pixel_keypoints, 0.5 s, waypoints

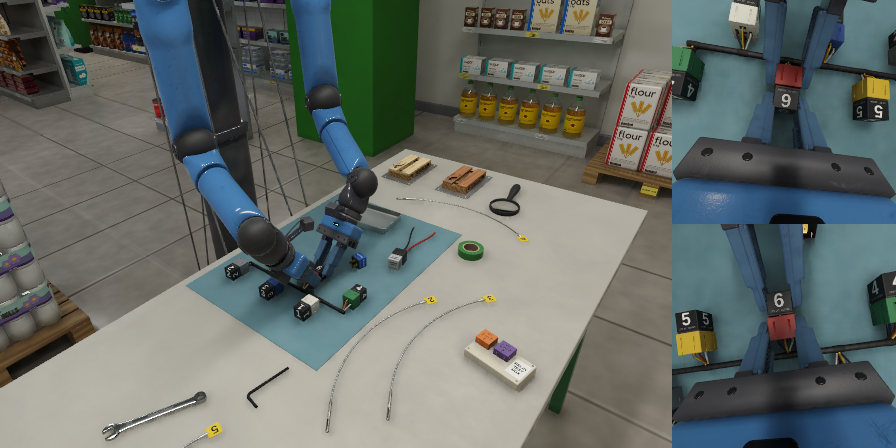R -63 125 1086, 40 45 80, 77 31 -56, 29. L -32 105 1115, -42 91 -4, -74 -32 59, 27. Base. Camera 693, -4 -85 -52

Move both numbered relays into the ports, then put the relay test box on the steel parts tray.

R445548495467578487474583502 L509495516484560501491565515 B500500500
